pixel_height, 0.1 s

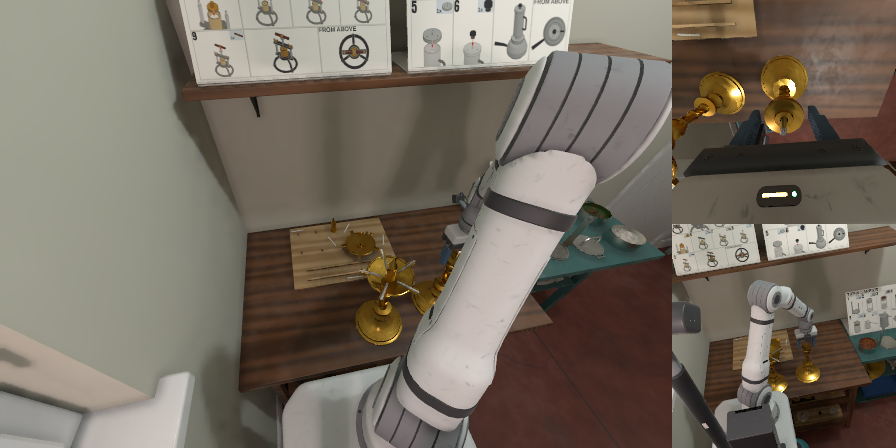R 336 588 454, 0 100 -1, 97 1 23, 68. Base. Camera 823, 0 71 71, 100 0 0

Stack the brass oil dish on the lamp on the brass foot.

R458250265500500500500
